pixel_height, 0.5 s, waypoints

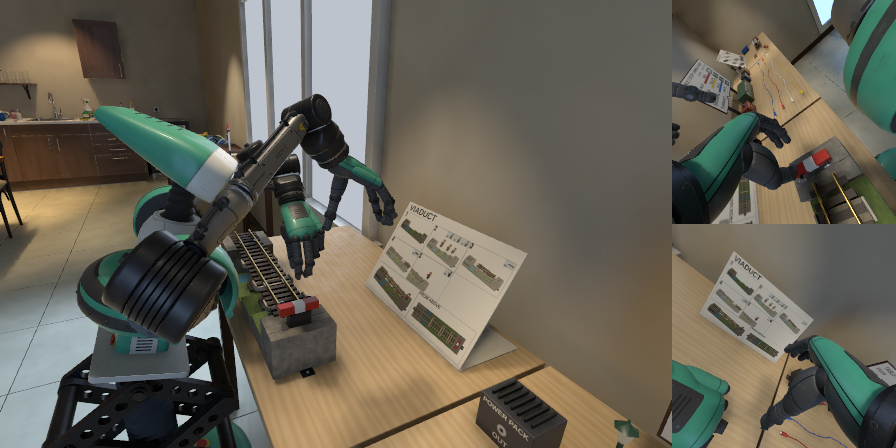R 42 238 666, 0 100 0, 90 0 43, 96, tips 15 -12 123, 21 106 124, 4 106 125, -13 107 122, -28 104 102. L -74 358 700, 3 100 -1, -44 2 90, 34, tips 15 -22 125, 23 -71 125, 6 -71 125, -10 -40 66, -21 -39 60. Base. Camera 594, 1 35 94, 100 -2 0

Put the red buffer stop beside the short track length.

done
